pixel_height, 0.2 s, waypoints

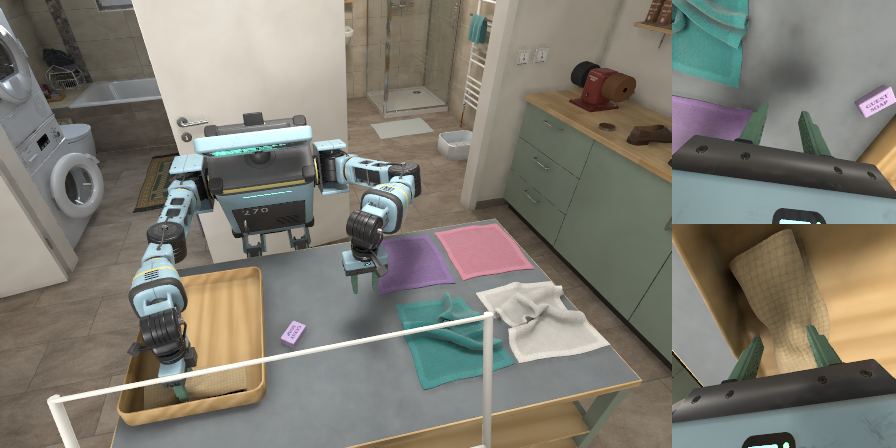R -405 870 527, 0 100 -3, -19 3 98, 61. L 47 777 746, 1 100 1, -98 1 -19, 44. Base. Camera 910, -3 60 80, 100 4 0

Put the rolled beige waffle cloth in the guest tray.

R185378045502500500521 L364286133 B500500500
